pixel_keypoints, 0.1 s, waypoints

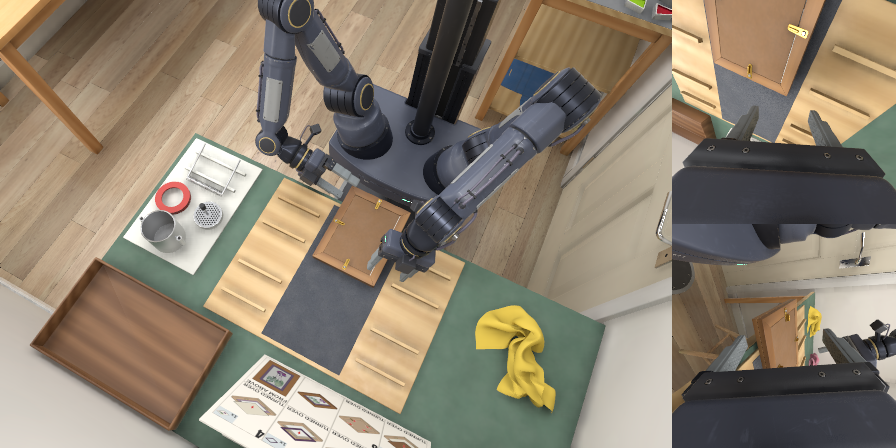R 25 -94 1175, 83 53 19, 33 -19 -92, 110. L 118 106 1040, -34 51 79, 92 34 18, 72. Base. Camera 1113, 0 -37 -93

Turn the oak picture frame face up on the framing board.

R470406501500454500518434500 L626546485613580504567563470 B500500500
